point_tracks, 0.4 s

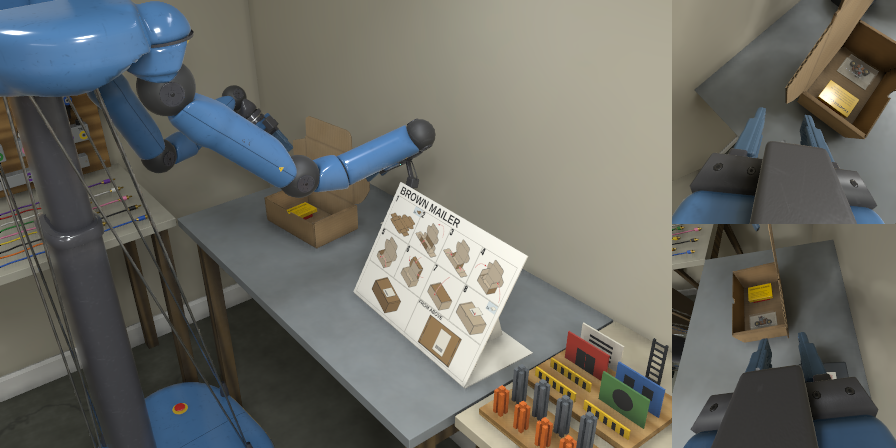R 106 -138 1859, -43 34 84, 77 -35 54, 40. L -161 -224 2159, 66 71 23, -34 56 -76, 52. Base. Camera 1803, -6 -87 -49
0: (397.3, 152.2, 1.758)
1: (366.4, 174.9, 1.843)
2: (382.9, 167.9, 1.875)
10: (256.5, 122.2, 2.132)
11: (278.5, 156.6, 2.132)
12: (287.6, 145.6, 2.186)
base: (0.000, 0.000, 0.000)

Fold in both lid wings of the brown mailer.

0: (397.4, 152.3, 1.758)
1: (366.4, 174.9, 1.843)
2: (383.0, 167.9, 1.875)
10: (263.9, 104.0, 2.163)
11: (276.1, 138.9, 2.131)
12: (291.9, 132.5, 2.167)
